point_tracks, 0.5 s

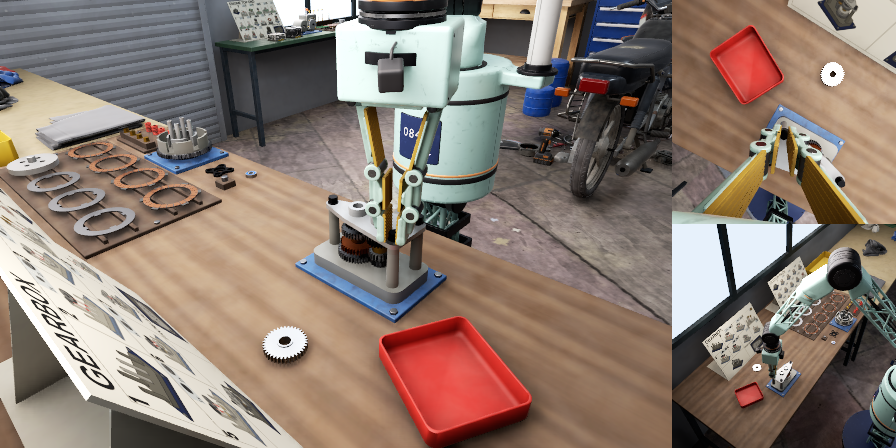R 75 -1 586, 3 87 50, -93 -16 34, 12. Base. Camera 1245, -3 -86 -50
0: (396.5, 132.4, 0.526)
1: (405.1, 223.9, 0.580)
2: (381.4, 219.9, 0.591)
base: (0.000, 0.000, 0.000)

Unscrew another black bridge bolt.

0: (395.7, 130.5, 0.525)
1: (399.2, 218.3, 0.589)
2: (386.0, 222.0, 0.582)
